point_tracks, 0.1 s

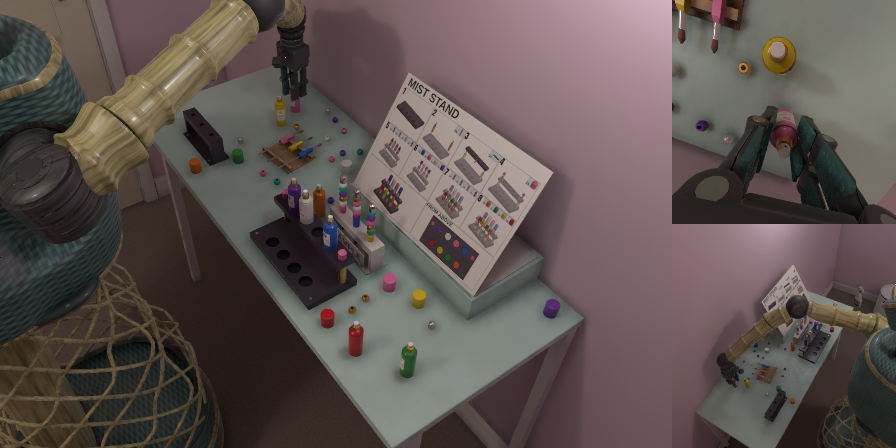R -120 -388 1862, 0 71 71, -66 -53 53, 27. Base. Camera 1901, 0 -70 -71
0: (291.5, 51.4, 1.778)
1: (298.5, 92.0, 1.850)
2: (288.4, 85.2, 1.875)
base: (0.000, 0.000, 0.000)

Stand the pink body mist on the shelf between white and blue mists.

0: (290.8, 39.4, 1.750)
1: (295.0, 79.1, 1.829)
2: (290.6, 76.2, 1.840)
